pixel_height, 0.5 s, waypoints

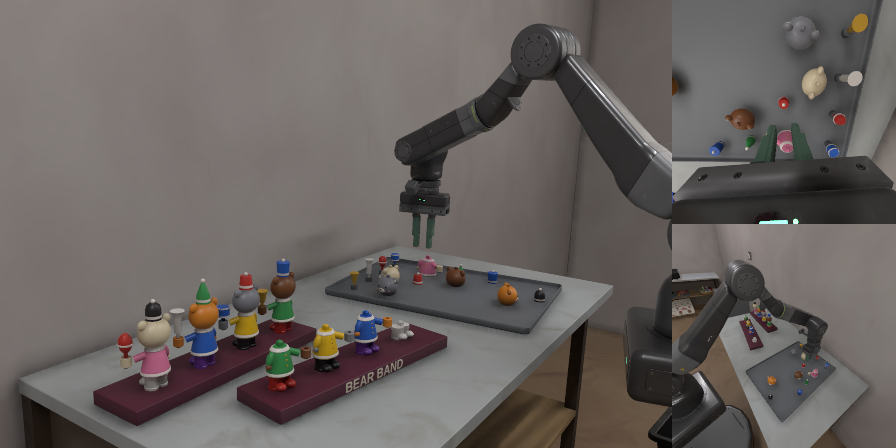R 216 356 1495, 0 100 0, -91 0 40, 20. Base. Camera 458, 0 21 98, 100 -2 0

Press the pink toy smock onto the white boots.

R426243083500515499500 B500500500
